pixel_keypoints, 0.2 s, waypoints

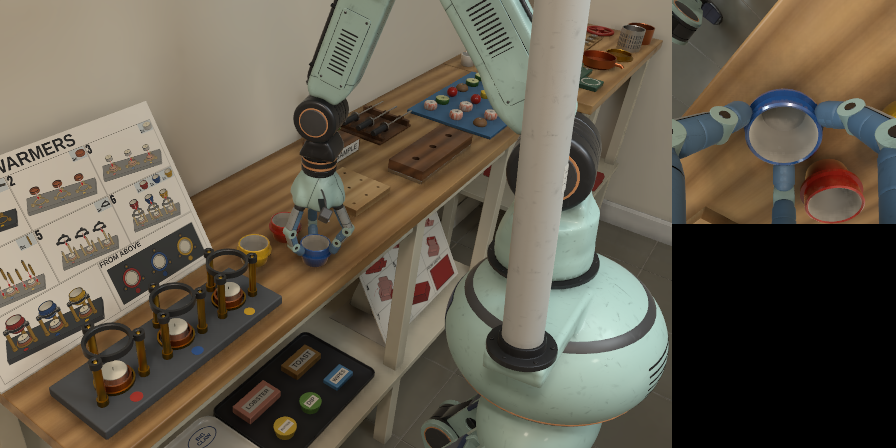R -37 32 1196, -6 83 55, -93 -24 27, 52, tips 0 -35 146, 29 17 146, -29 17 147. Base. Camera 737, 6 -83 -55

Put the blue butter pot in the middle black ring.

R481439500493530502465519498t500512497i484491495m516491494 B500500500
